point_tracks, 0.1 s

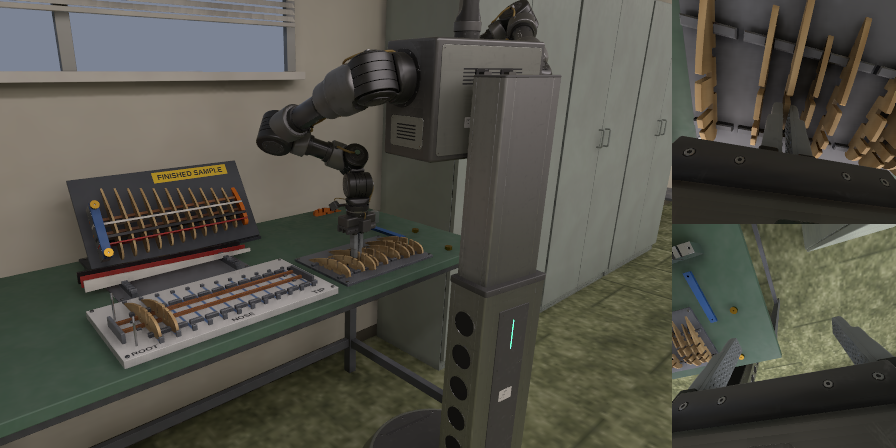R 414 -312 1846, 0 96 30, 78 -18 60, 110. L 61 86 1486, -1 96 29, 77 -18 61, 6. Base. Camera 1383, 0 -96 -29
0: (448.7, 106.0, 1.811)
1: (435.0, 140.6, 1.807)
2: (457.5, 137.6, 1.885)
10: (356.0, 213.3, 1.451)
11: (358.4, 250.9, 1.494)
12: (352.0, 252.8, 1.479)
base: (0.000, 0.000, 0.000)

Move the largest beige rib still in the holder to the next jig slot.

0: (448.6, 105.9, 1.811)
1: (434.9, 140.5, 1.807)
2: (457.5, 137.6, 1.885)
10: (356.0, 212.2, 1.450)
11: (357.7, 250.0, 1.492)
12: (352.7, 251.5, 1.479)
